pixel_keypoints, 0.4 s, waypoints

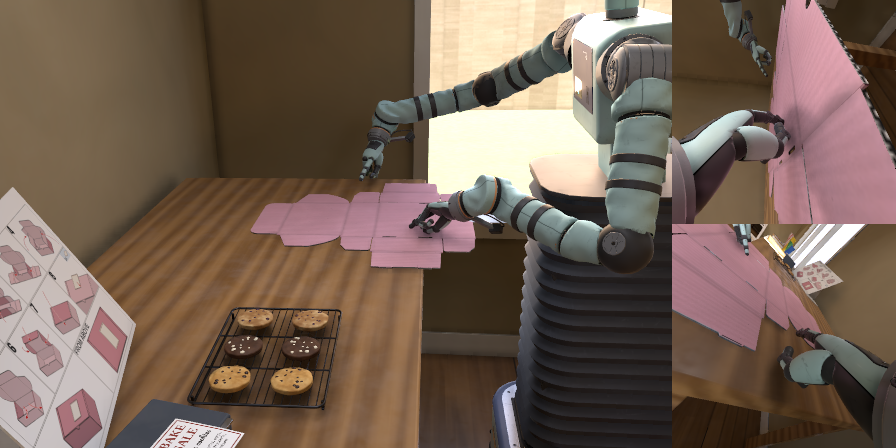R 96 -116 1867, -5 97 22, -52 16 -84, 0, tips 28 66 80, 25 120 82, 4 33 53. L 181 29 1482, -60 76 25, 35 54 -77, 0, tips 27 -65 80, 26 -95 101, 4 -34 54. Base. Camera 1378, -3 -93 -37

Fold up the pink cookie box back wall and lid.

R532377508527441501524442501t500500500i499501499m500500500 L614462505583529502578523502t500500500i509519504m500501501
